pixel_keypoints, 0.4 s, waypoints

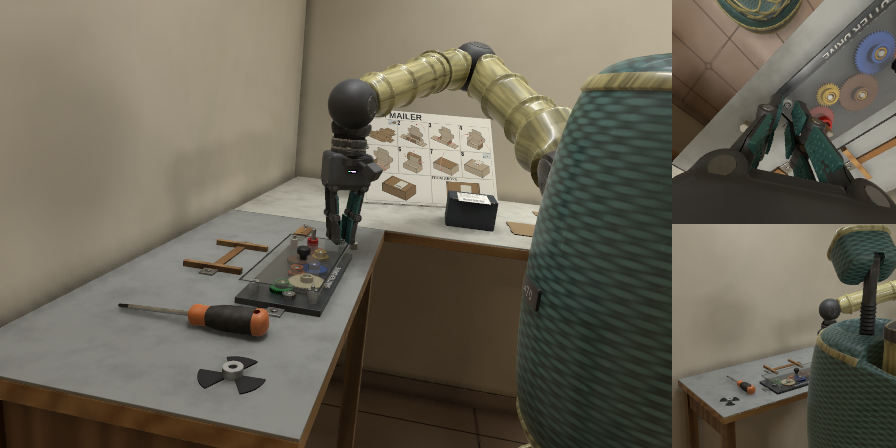R 9 14 919, -9 96 25, -94 1 -35, 15. Base. Camera 293, 9 -96 -25

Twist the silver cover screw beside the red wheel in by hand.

R506416489503509501496515479 B500500500
